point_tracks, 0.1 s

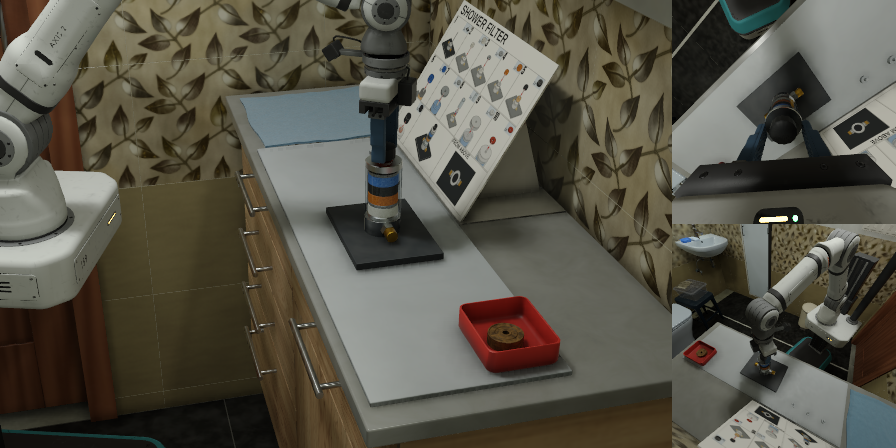R 75 -118 1486, 1 89 46, 34 -44 83, 50. Base. Camera 1604, 0 -89 -46
0: (384.6, 71.9, 1.431)
1: (376.5, 155.0, 1.457)
2: (390.1, 138.3, 1.515)
base: (0.000, 0.000, 0.000)

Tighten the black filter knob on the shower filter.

0: (384.5, 72.3, 1.430)
1: (378.9, 152.2, 1.467)
2: (387.5, 141.7, 1.504)
